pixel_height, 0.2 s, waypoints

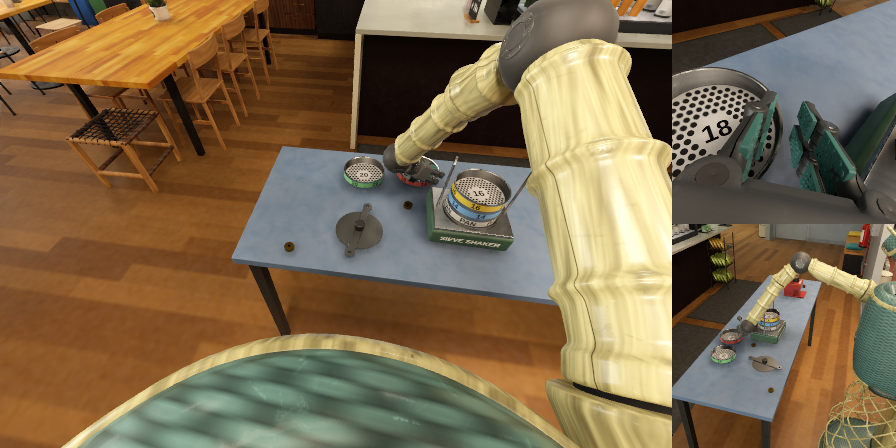R 344 643 757, 71 60 37, 46 0 -89, 26. Base. Camera 700, 0 77 64, 100 0 0

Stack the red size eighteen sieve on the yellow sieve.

R432175048500500500500 B500500500
